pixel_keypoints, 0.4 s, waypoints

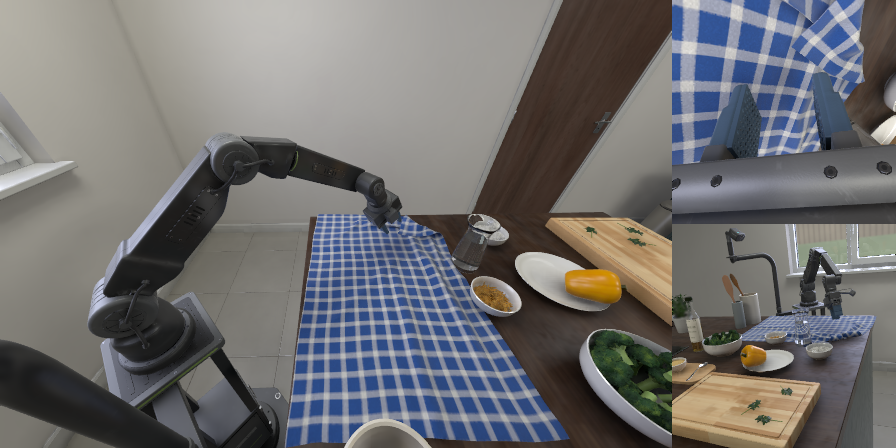R 169 -4 707, 44 51 74, 73 -69 4, 44. Camera 492, 0 -81 -59

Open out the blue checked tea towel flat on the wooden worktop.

R554463501549500521565490509
